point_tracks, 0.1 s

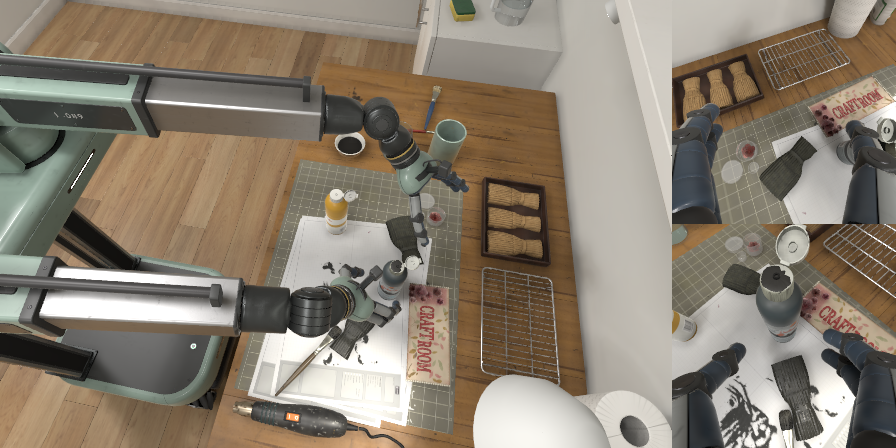R 79 136 781, 48 2 88, 63 69 -36, 80, tips 0 -49 145, 12 48 147, -12 48 147. L 219 -25 792, 58 66 48, -58 75 -32, 126, tips 0 75 145, 12 -74 147, -12 -74 147. Camera 875, 0 -47 -88
0: (347.2, 298.3, 0.676)
1: (357.8, 271.6, 0.799)
2: (390.6, 308.5, 0.763)
3: (0.000, -0.049, 0.145)
4: (0.012, 0.048, 0.147)
5: (-0.012, 0.048, 0.147)
10: (412.9, 168.6, 0.735)
11: (422.9, 237.7, 0.768)
12: (457.9, 185.7, 0.815)
13: (0.000, 0.075, 0.145)
14: (0.012, -0.074, 0.147)
15: (-0.012, -0.074, 0.147)

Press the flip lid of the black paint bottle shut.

0: (358.4, 291.4, 0.694)
1: (368.8, 268.2, 0.815)
2: (397.7, 300.1, 0.783)
3: (0.000, -0.043, 0.145)
4: (0.012, 0.043, 0.147)
5: (-0.012, 0.043, 0.147)
10: (413.6, 171.1, 0.737)
11: (423.5, 239.8, 0.771)
12: (458.4, 187.9, 0.818)
